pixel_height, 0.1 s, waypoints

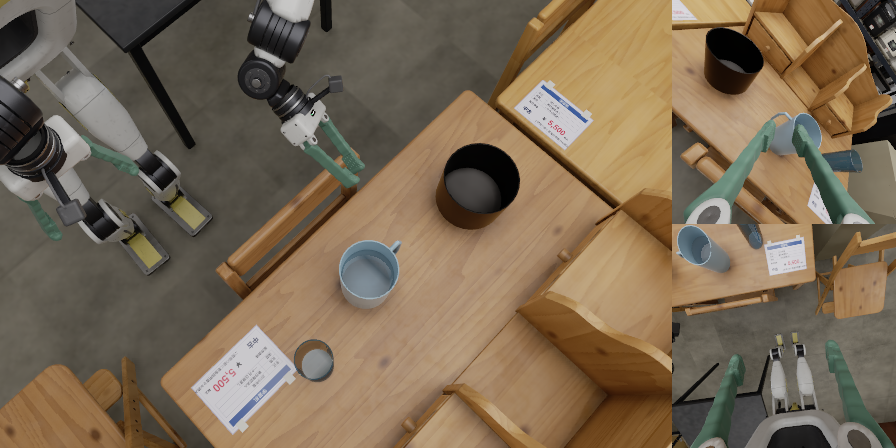R -358 779 277, 0 100 0, -71 0 -70, 124. L 25 1024 412, 64 57 -52, -26 -48 -84, 27. Camera 1278, -1 96 29, 100 1 0

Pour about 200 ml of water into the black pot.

R089196500 L358185219512518471500
